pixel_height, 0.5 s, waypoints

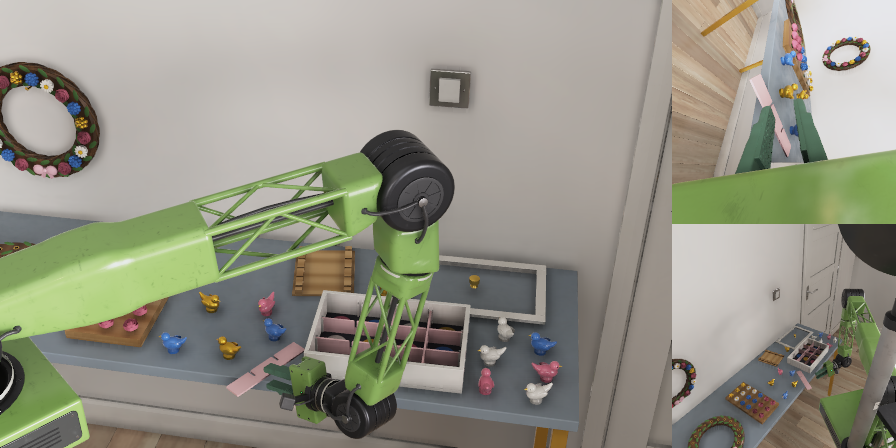R -154 1279 1369, -76 23 61, -11 -97 23, 26. Base. Camera 1339, -1 56 83, 100 2 0

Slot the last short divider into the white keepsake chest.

R257390015527510512500 B500500500
